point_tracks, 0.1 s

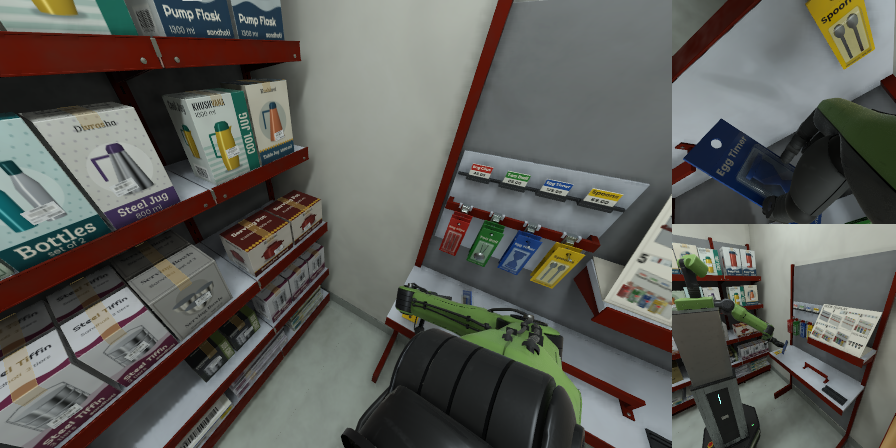R 413 282 734, 99 10 -12, 10 23 97, 26, tips 15 17 124, 15 73 125, 7 45 62, -10 43 55. Base. Head -44 38. Camera 834, 0 -79 -62
0: (423.1, 303.7, 0.749)
1: (464.3, 310.1, 0.712)
2: (457.9, 308.1, 0.757)
3: (0.015, 0.017, 0.124)
4: (0.015, 0.073, 0.125)
5: (0.007, 0.045, 0.062)
6: (-0.010, 0.043, 0.055)
base: (0.000, 0.000, 0.000)
head: (-0.775, 0.664)

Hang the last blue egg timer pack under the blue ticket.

0: (422.5, 303.5, 0.750)
1: (462.5, 309.4, 0.720)
2: (458.2, 308.1, 0.751)
3: (0.015, 0.028, 0.123)
4: (0.016, 0.060, 0.124)
6: (-0.010, 0.043, 0.056)
base: (-0.021, 0.000, 0.008)
head: (-0.774, 0.665)
